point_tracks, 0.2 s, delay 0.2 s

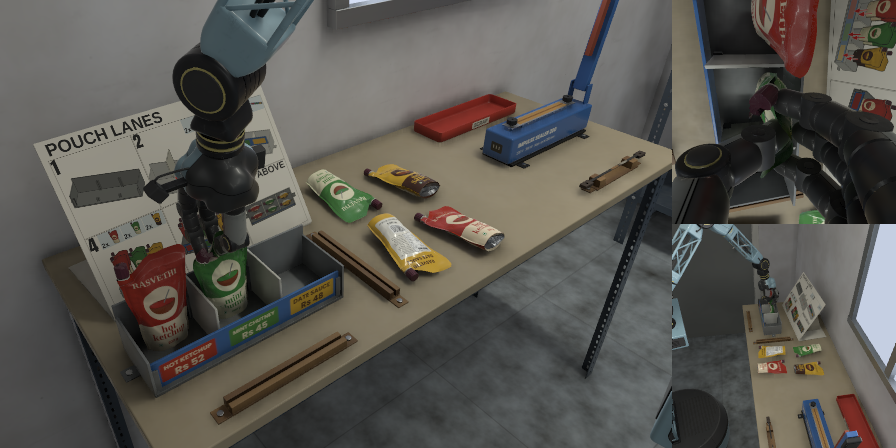R -172 23 830, -15 69 70, -58 -64 51, 0, tips 0 -7 176, 30 0 175, 0 17 181, -30 1 175. Base. Camera 642, 0 -83 -56
0: (219.2, 177.4, 0.746)
1: (222.1, 242.8, 0.825)
2: (215.6, 233.9, 0.835)
3: (0.000, -0.007, 0.176)
4: (0.030, 0.000, 0.175)
5: (0.000, 0.017, 0.181)
6: (-0.030, 0.001, 0.175)
base: (0.000, 0.000, 0.000)

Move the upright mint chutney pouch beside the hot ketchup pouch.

0: (219.1, 177.6, 0.746)
1: (225.2, 247.3, 0.820)
2: (212.5, 230.0, 0.840)
3: (0.000, -0.022, 0.176)
4: (0.030, 0.021, 0.178)
5: (0.000, 0.019, 0.178)
6: (-0.030, 0.020, 0.178)
